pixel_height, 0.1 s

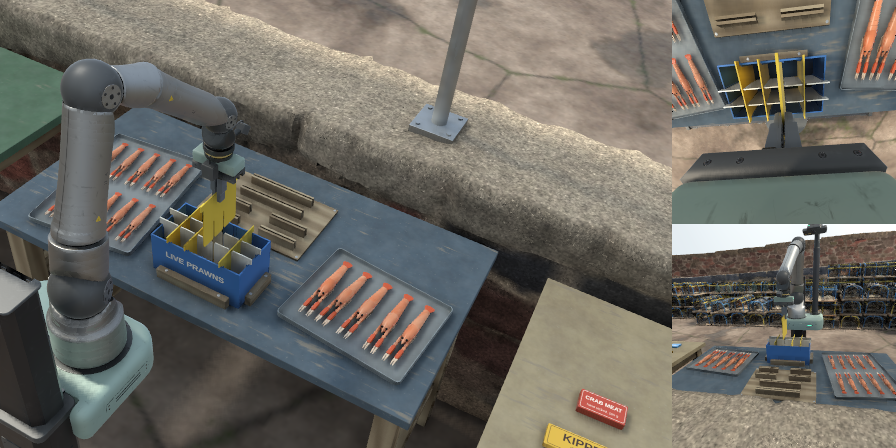R -152 1128 1317, 0 100 0, 89 0 -46, 2. Base. Camera 1401, 7 67 74, 99 -11 0

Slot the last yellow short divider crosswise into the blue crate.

R217196266500500500498 B500500500
